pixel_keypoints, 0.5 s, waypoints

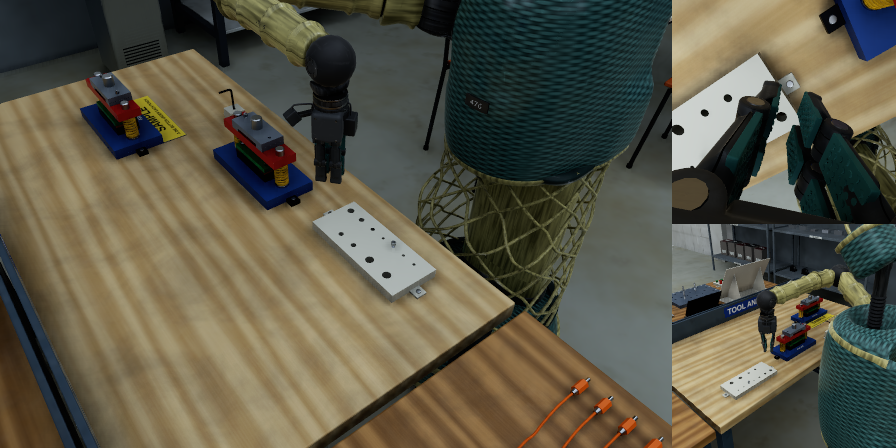R -12 -107 1144, -1 74 67, 20 -65 73, 18. Base. Camera 1632, 1 -74 -67

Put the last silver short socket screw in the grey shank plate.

R552424460546508462549490463 B500500500
